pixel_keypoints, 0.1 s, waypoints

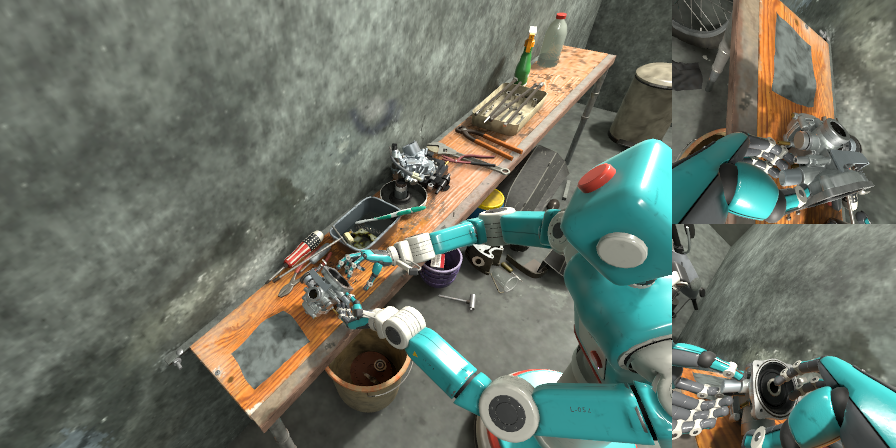R 43 120 850, -63 78 1, -75 -60 -27, 53, tips 10 -1 82, 14 48 83, 2 76 82, -8 49 80, -11 21 52. L 18 164 825, -45 -60 66, 43 -79 -43, 21, tips 10 -16 82, 14 -47 83, 3 -47 83, -8 -47 80, -18 -49 72. Camera 1314, -9 -71 -70

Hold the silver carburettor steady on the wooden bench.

R552516499530594500506566500t500501500i500500500m500499500r500500501l500500497 L536681500513601499502625501t500500500i500500500m500501500l500501500
